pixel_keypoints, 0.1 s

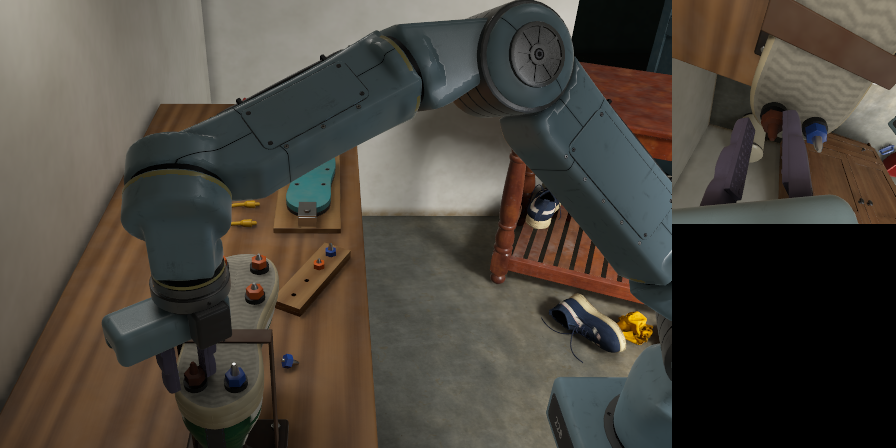R -129 135 653, -1 84 55, 81 -32 50, 26. Camera 681, 1 -83 -55

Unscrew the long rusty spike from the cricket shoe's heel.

R353559500345722501388695499
